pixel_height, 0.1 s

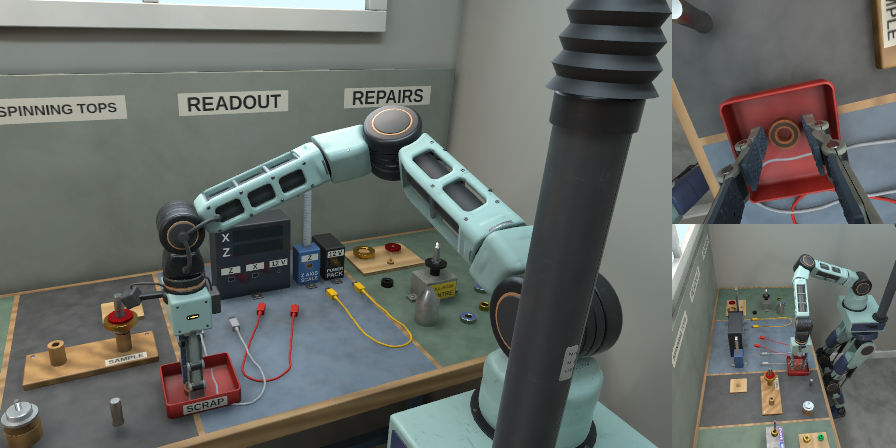R -220 594 738, 0 100 0, -44 0 90, 44. Base. Camera 621, 1 38 93, 100 -3 0

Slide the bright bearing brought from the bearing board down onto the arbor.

R192377031500500500500 B500500500
